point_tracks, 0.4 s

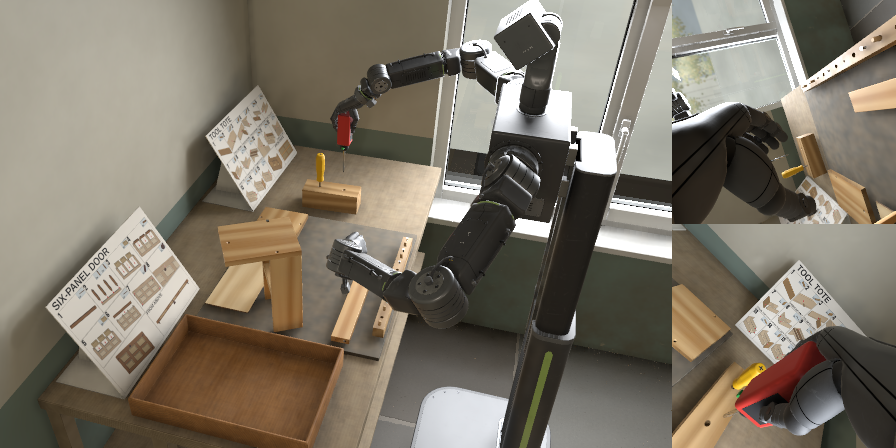R 29 -303 2151, -3 81 59, -98 -15 16, 35, tips 13 16 104, 16 64 105, 3 64 105, -11 63 102, -23 61 92. L 15 74 1720, -49 7 87, -83 27 -49, 60, tips 13 -3 104, 17 -76 105, 3 -76 105, -11 -77 102, -23 -77 91. Base. Camera 2134, 2 -81 -58
0: (345.4, 93.0, 2.080)
1: (352.5, 128.8, 2.146)
2: (335.6, 126.7, 2.155)
3: (0.013, 0.016, 0.104)
4: (0.016, 0.064, 0.105)
5: (0.003, 0.064, 0.105)
6: (-0.011, 0.063, 0.102)
7: (-0.023, 0.061, 0.092)
10: (366.1, 250.2, 1.615)
11: (327.9, 256.4, 1.700)
12: (353.9, 247.4, 1.739)
13: (0.013, -0.003, 0.104)
14: (0.017, -0.076, 0.105)
15: (0.003, -0.076, 0.105)
16: (-0.011, -0.077, 0.102)
17: (-0.023, -0.077, 0.091)
base: (0.000, 0.000, 0.000)

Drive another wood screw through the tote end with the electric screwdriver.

0: (345.3, 90.4, 2.075)
1: (350.3, 126.1, 2.142)
2: (337.9, 124.5, 2.149)
3: (0.017, 0.066, 0.075)
4: (0.016, 0.036, 0.096)
5: (0.004, 0.046, 0.100)
6: (-0.010, 0.056, 0.101)
10: (366.2, 247.7, 1.611)
11: (327.9, 254.1, 1.695)
12: (354.0, 245.0, 1.735)
16: (-0.011, -0.076, 0.102)
